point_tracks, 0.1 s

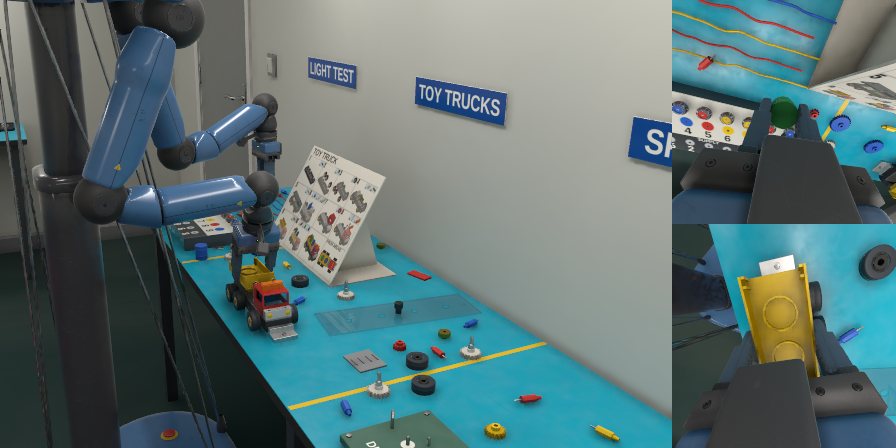R -190 109 1551, -15 82 56, 91 -11 41, 67. L -209 -129 2047, -2 95 31, 52 27 -81, 32. Base. Camera 668, 1 -95 -31
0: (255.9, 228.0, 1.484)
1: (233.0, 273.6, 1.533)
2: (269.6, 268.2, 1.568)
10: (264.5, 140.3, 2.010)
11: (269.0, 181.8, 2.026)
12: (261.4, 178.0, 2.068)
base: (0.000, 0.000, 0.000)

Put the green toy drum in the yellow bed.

0: (258.1, 230.6, 1.486)
1: (237.4, 275.8, 1.538)
2: (269.8, 270.9, 1.569)
10: (264.2, 140.2, 2.009)
11: (266.4, 180.5, 2.038)
12: (263.5, 179.0, 2.054)
